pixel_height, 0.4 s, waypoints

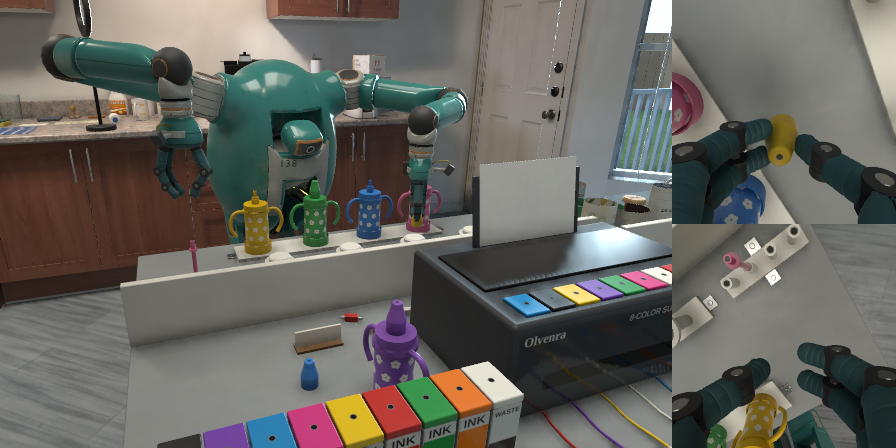R -302 263 913, 0 100 0, -98 0 20, 20, tips 0 -19 145, 12 18 146, -12 17 146. L 210 390 1141, 0 100 -1, -18 -1 -98, 15, tips 0 16 145, 12 -16 146, -12 -16 146. Base. Camera 491, 0 35 94, 100 0 0

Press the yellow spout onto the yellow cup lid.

R185189227500500500501t500500500i500500500m500500500 L365189165501500500485t500489496i500509497m500509497 B500500500
